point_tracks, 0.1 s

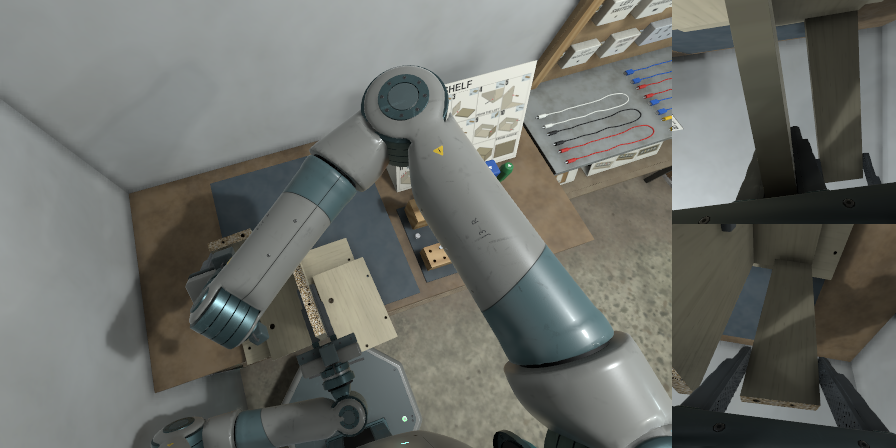R -198 53 672, -22 -24 95, -93 34 -14, 84. L -65 155 754, -36 -88 31, -93 34 -13, 18. Base. Camera 1810, 0 -35 -94
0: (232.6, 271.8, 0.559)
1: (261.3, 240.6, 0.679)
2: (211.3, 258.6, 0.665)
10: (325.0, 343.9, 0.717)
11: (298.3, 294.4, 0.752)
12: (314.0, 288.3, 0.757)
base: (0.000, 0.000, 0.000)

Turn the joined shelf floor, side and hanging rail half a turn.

0: (235.5, 270.0, 0.572)
1: (260.2, 243.6, 0.694)
2: (215.6, 259.0, 0.678)
10: (325.2, 343.9, 0.716)
11: (302.0, 292.9, 0.751)
12: (310.3, 289.6, 0.753)
